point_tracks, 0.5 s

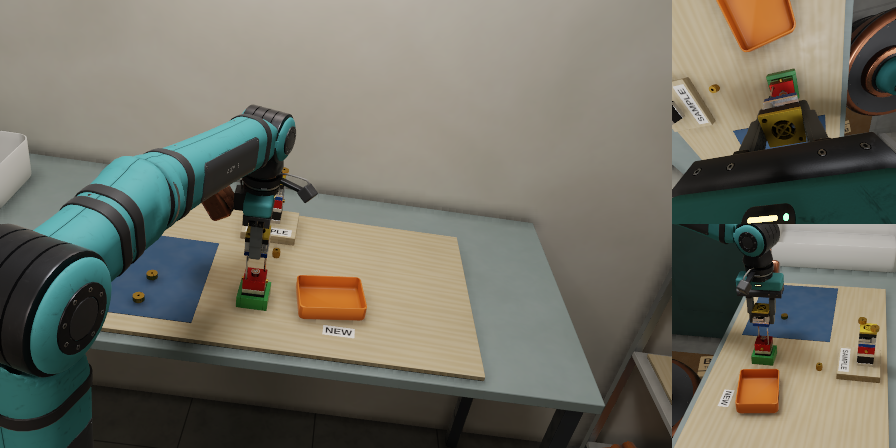R -145 38 1198, -13 84 53, -2 53 -85, 42. Camera 1652, 13 -84 -53
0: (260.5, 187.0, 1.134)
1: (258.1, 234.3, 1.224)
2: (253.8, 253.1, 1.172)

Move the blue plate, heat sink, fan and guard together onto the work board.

0: (234.4, 173.2, 1.111)
1: (233.5, 223.9, 1.197)
2: (228.9, 239.6, 1.153)
